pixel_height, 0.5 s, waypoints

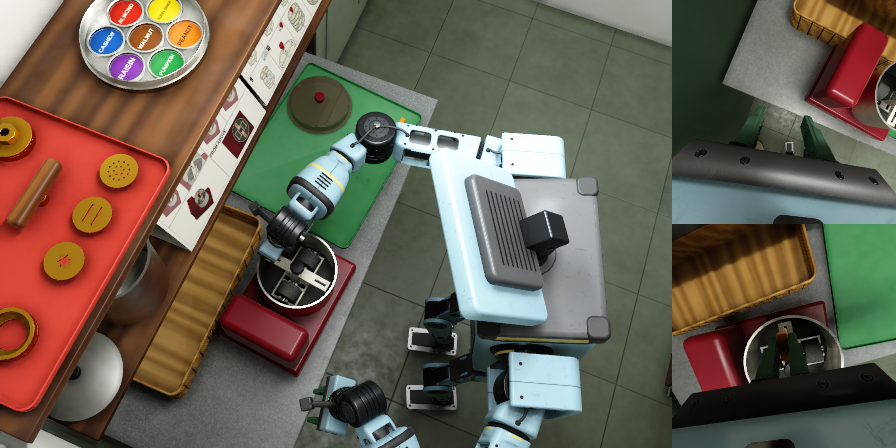R -116 1531 562, -22 97 14, 48 -1 88, 13. L -2 1477 170, -43 90 8, 20 1 98, 50. Base. Camera 1797, 3 93 38, 100 -3 0

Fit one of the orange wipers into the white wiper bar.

R271245260500501500487 L315405320 B500500500
